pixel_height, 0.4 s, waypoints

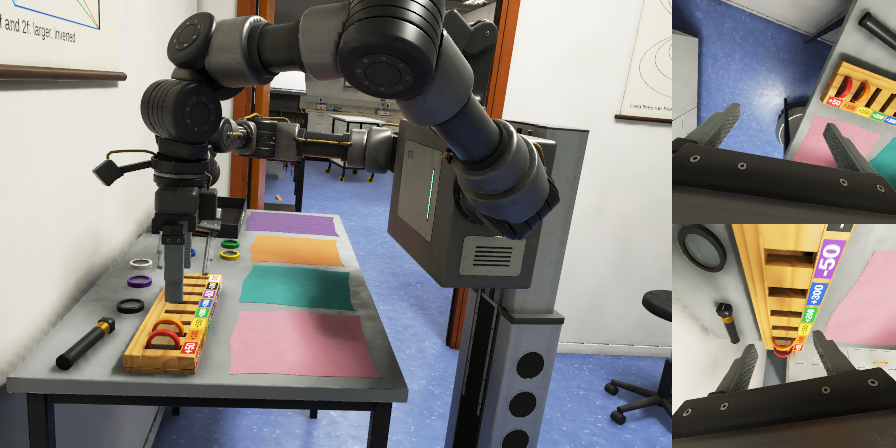R -258 349 964, 3 82 -58, 93 18 30, 73. L -182 251 659, 0 100 0, -18 0 98, 110. Base. Camera 464, 2 25 97, 100 -9 0

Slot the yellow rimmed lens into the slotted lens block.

R203252105526467535500 L178273212 B500500500
